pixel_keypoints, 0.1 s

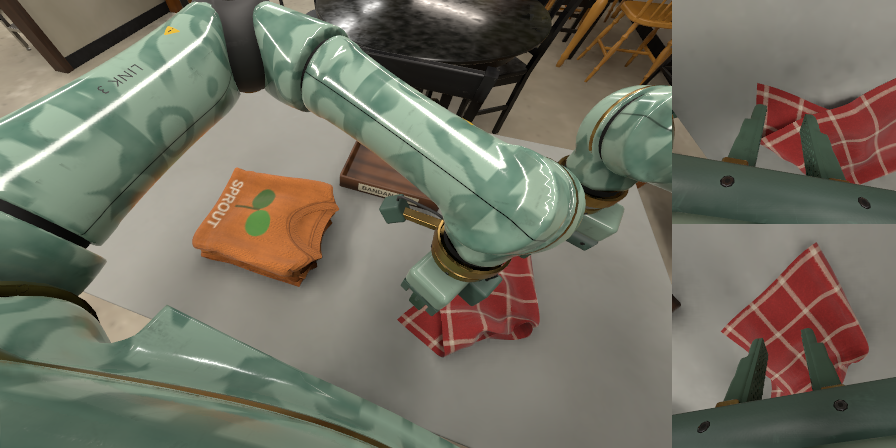R 281 28 416, -1 54 84, 76 55 -35, 34. L 132 96 376, 1 54 84, 77 -54 34, 34. Base. Camera 456, 0 -54 -84

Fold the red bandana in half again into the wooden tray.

R715452534647511521680533531 L622555507601589506578626504 B500500500
